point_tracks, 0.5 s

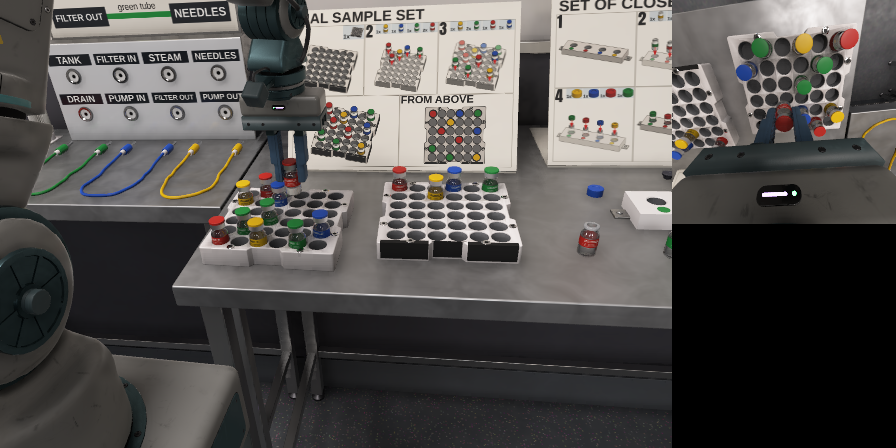R -66 -76 772, 6 86 51, -98 -4 18, 23. Base. Camera 426, -6 -86 -51
0: (281.1, 91.1, 0.711)
1: (304.5, 171.6, 0.768)
2: (276.5, 171.1, 0.776)
base: (0.000, 0.000, 0.000)

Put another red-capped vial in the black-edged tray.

0: (355.5, 73.7, 0.700)
1: (365.9, 156.6, 0.759)
2: (351.9, 156.4, 0.763)
